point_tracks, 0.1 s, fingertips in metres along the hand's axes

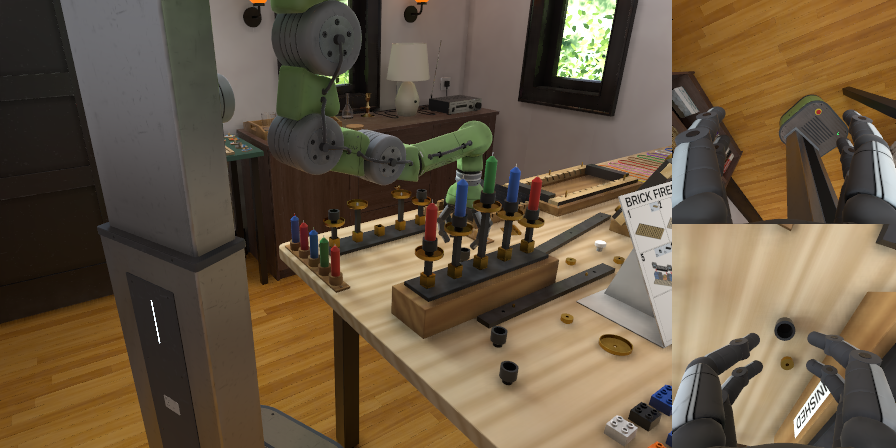R 323 36 1230, 2 92 39, 81 22 -55, 53, tips 18 -34 147, 18 34 146, -18 35 147, -18 -34 146. L -540 -58 1351, 2 92 39, 99 -8 14, 126, tips 18 74 147, 18 -74 147, -18 -74 147, -18 74 147. Base. Camera 599, -2 -92 -40
0: (465.9, 192.7, 1.182)
1: (448.4, 233.9, 1.249)
2: (475.7, 240.5, 1.210)
3 thumb: (0.018, -0.034, 0.147)
4 index: (0.018, 0.034, 0.146)
5 middle: (-0.018, 0.035, 0.147)
6 ring: (-0.018, -0.034, 0.146)
10: (134.2, 160.6, 1.303)
11: (169.1, 200.3, 1.361)
12: (114.5, 204.2, 1.340)
13 thumb: (0.018, 0.074, 0.147)
14 index: (0.018, -0.074, 0.147)
15 middle: (-0.018, -0.074, 0.147)
16 ring: (-0.018, 0.074, 0.147)
base: (0.000, 0.000, 0.000)

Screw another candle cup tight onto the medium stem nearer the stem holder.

0: (465.3, 197.8, 1.186)
1: (449.6, 239.0, 1.250)
2: (473.2, 244.9, 1.216)
3 thumb: (0.018, -0.030, 0.147)
4 index: (0.018, 0.030, 0.146)
5 middle: (-0.018, 0.030, 0.147)
6 ring: (-0.018, -0.030, 0.146)
10: (134.3, 160.6, 1.303)
11: (169.1, 200.3, 1.361)
12: (114.6, 204.2, 1.340)
